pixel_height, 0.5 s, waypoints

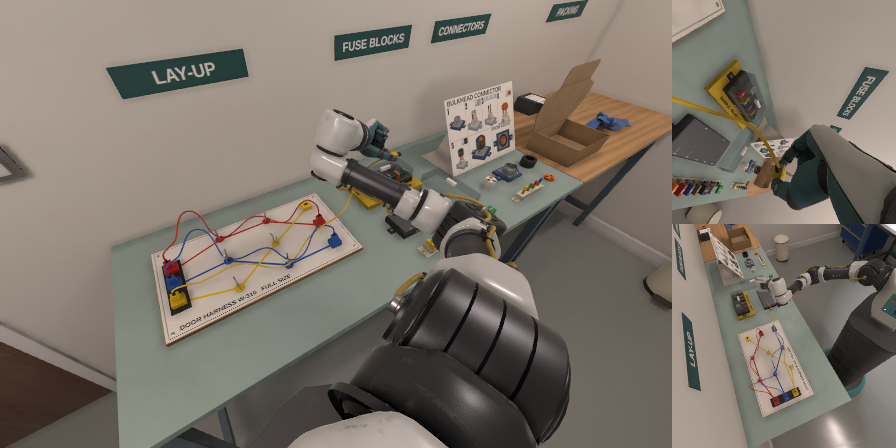R 140 381 622, 85 52 11, -19 12 97, 7, tips 15 31 124, 16 61 126, 7 45 63, -10 43 56, -22 42 51. Base. Head -52 45. Camera 680, 0 72 70, 100 0 0

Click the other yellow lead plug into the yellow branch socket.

R389149311500500500493t502514496i502487496m500500500r500500500l501499501 B500500500 E501500
